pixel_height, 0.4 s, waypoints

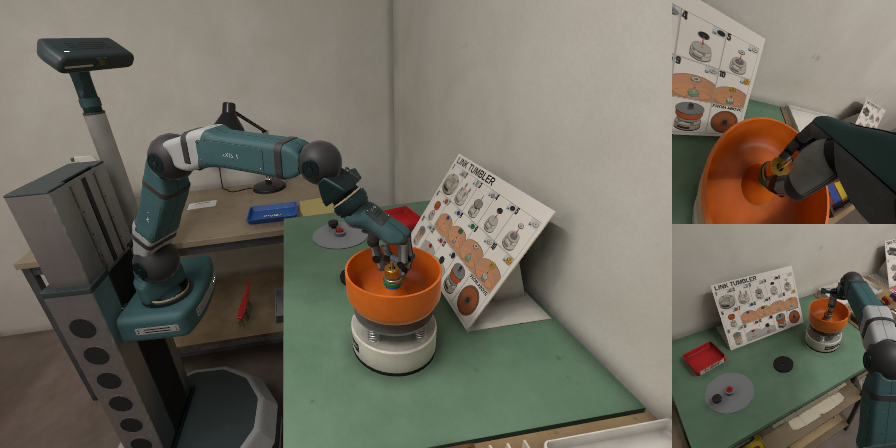R 74 384 581, 7 99 10, 83 0 -56, 14, tips 16 27 125, 15 69 125, 6 44 70. Camera 575, -4 44 90, 100 8 0

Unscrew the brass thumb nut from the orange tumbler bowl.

R391266191500500500486t494515497i505486497m500500500
